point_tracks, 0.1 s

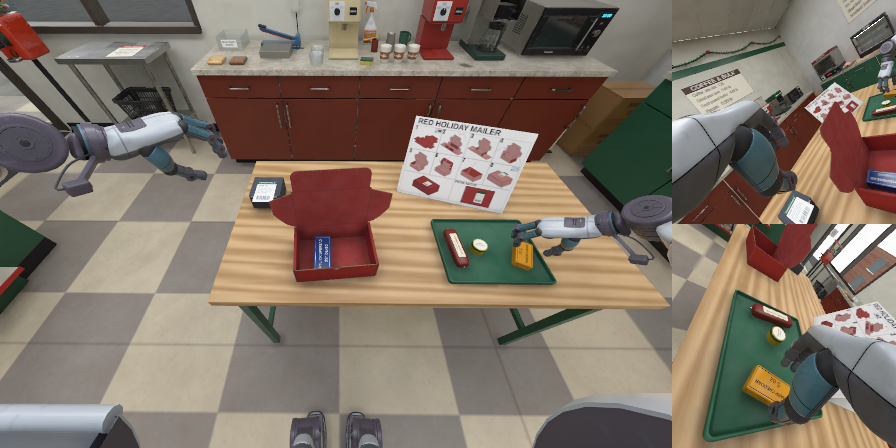R 638 73 756, 7 51 86, -88 -38 30, 67, tips 22 14 153, 30 101 154, 6 102 154. L -291 -141 533, 35 24 90, -62 78 3, 46, tips 22 -25 153, 30 -91 154, 6 -92 154. Base. Head 0 52. Camera 716, 0 -62 -79
0: (560.5, 227.1, 0.653)
1: (548.0, 251.1, 0.743)
2: (517.5, 240.1, 0.769)
3: (0.022, 0.014, 0.153)
4: (0.030, 0.101, 0.154)
5: (0.006, 0.102, 0.154)
10: (151.6, 129.1, 0.425)
11: (198.6, 172.5, 0.534)
12: (216.2, 149.4, 0.532)
13: (0.022, -0.025, 0.153)
14: (0.030, -0.091, 0.154)
15: (0.006, -0.092, 0.154)
base: (0.000, 0.000, 0.000)
head: (0.001, 0.908)

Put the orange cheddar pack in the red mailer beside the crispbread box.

0: (551.4, 233.0, 0.678)
1: (540.2, 255.4, 0.768)
2: (511.3, 244.8, 0.794)
3: (0.021, 0.016, 0.153)
4: (0.030, 0.099, 0.154)
5: (0.006, 0.101, 0.154)
10: (152.3, 129.6, 0.426)
11: (199.0, 173.0, 0.535)
12: (216.7, 149.8, 0.533)
14: (0.030, -0.092, 0.154)
